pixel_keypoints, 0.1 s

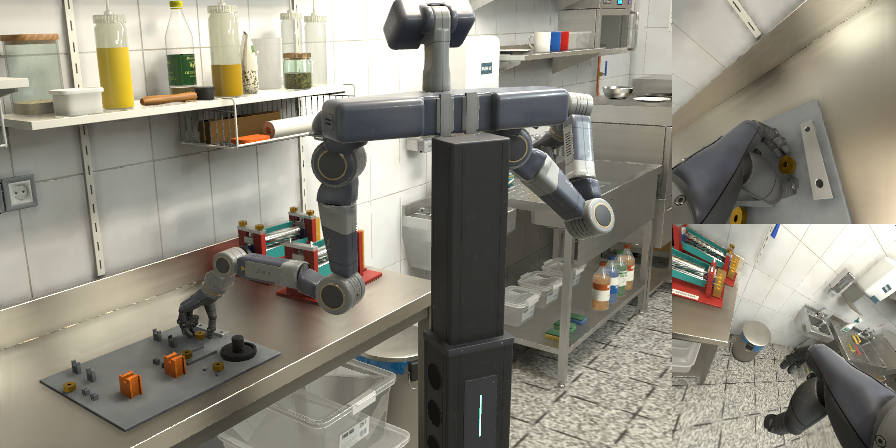R 571 -130 1989, 3 97 26, -35 -23 91, 70, tips 15 4 124, 24 89 126, 6 89 125, -10 41 65, -22 39 59. L -353 283 1854, 3 97 26, 94 6 -35, 36, tips 15 -21 125, 23 -72 126, 6 -73 125, -10 -40 66, -21 -40 59. Base. Camera 768, -3 -97 -26

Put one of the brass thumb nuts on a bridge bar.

R704365500713433498691425502t500500500r500500499l500500500 L361596500371661502358658498t500490500i500507500m500511500r500500500l500500500 B500500500
